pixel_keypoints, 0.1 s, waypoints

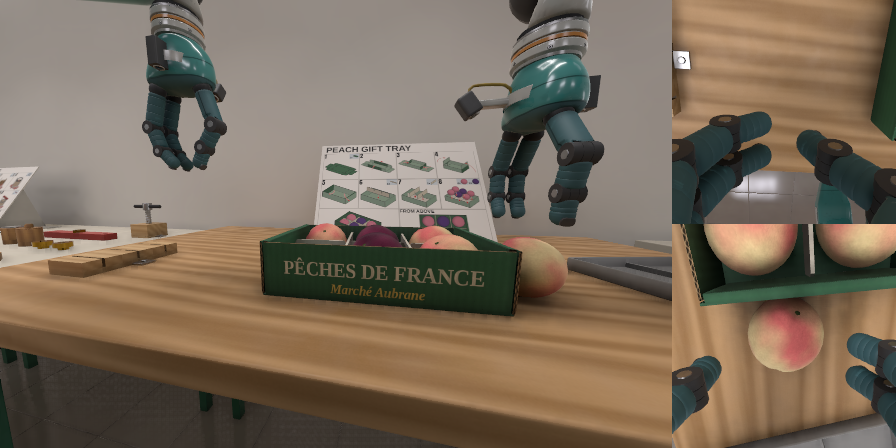R 221 -19 254, -1 99 11, 23 -11 97, 80, tips 0 -49 146, 12 47 147, -12 48 147. L -208 -94 318, 0 99 12, 98 2 -21, 15, tips 0 17 146, 12 -16 147, -12 -15 147. Base. Camera 116, 0 -99 -12

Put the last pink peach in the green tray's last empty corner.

R705309499731479489668473509t500500500i500500500m500500500 L346265503365400498341401501t500500500i500500500m500500500 B500500500
